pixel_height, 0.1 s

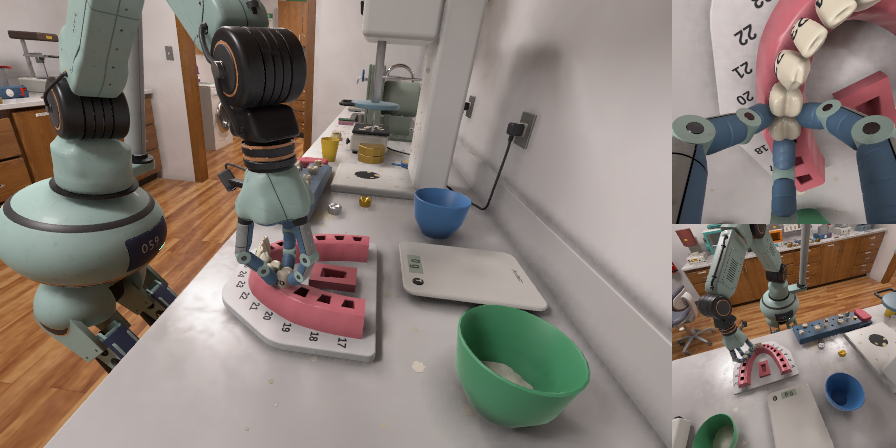R -54 258 378, 10 100 2, 91 -10 40, 20, tips 0 -17 146, 16 9 146, -15 9 146. Base. Camera 326, 3 43 90, 100 -7 0

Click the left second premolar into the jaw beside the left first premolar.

R283270069500500500503t500499500i501501500m499501500 B500500500
